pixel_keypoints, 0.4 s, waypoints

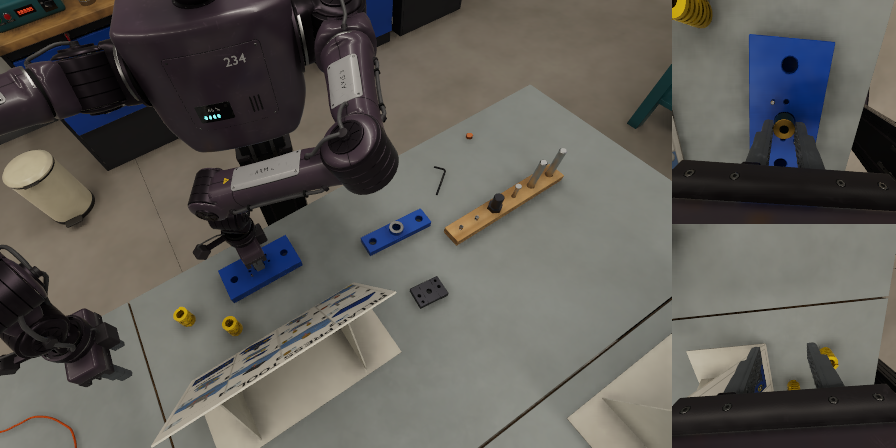R -400 250 699, 9 52 85, -50 -71 49, 52. L -191 88 912, 9 53 84, -50 -71 50, 24. Base. Camera 856, -9 -52 -85

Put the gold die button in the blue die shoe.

R241675500289726500280675500 L408520510420551503423560516 B499500500
